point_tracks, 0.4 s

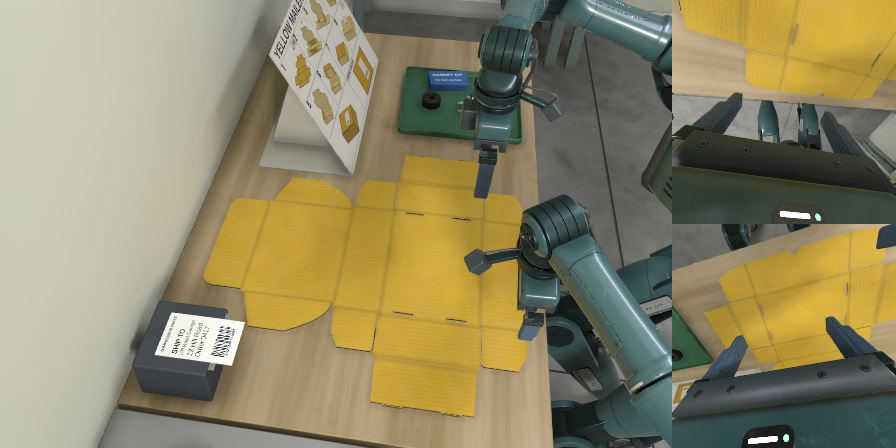R 232 -93 1084, 0 70 72, -17 71 -69, 110. L 275 101 983, 9 47 88, 14 -88 46, 110. Base. Camera 909, 0 -70 -72
0: (494.1, 101.9, 0.998)
1: (482.4, 138.7, 1.129)
2: (480.4, 191.9, 1.040)
10: (540.3, 257.6, 0.878)
11: (526.8, 252.8, 1.013)
12: (525.3, 336.4, 0.953)
base: (0.000, 0.000, 0.000)

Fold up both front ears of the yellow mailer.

0: (494.0, 101.8, 0.998)
1: (482.4, 138.6, 1.129)
2: (480.4, 191.8, 1.040)
10: (535.5, 260.3, 0.869)
11: (515.5, 270.8, 1.003)
12: (521.5, 350.5, 0.923)
